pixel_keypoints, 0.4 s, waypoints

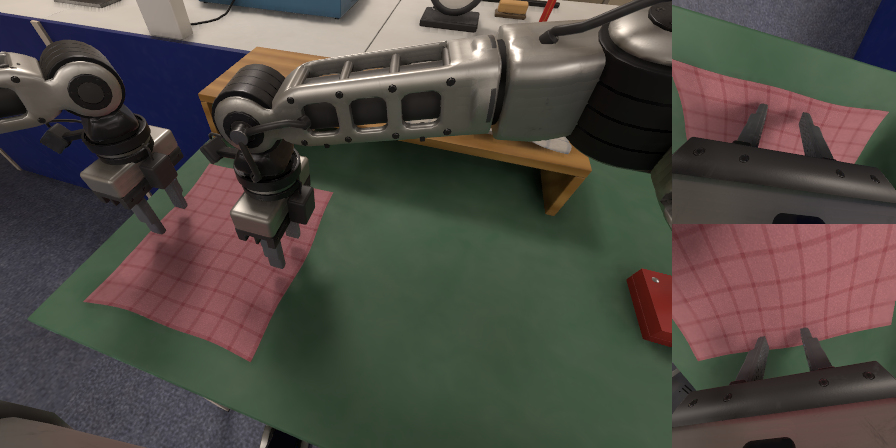R -73 29 440, 0 64 77, 31 -73 61, 44. L -262 -17 480, 0 63 77, 31 -73 60, 44. Base. Head 11 51. Camera 391, 0 -63 -77

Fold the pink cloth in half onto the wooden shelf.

R436454539 L299403535348471527322514530 B500500500
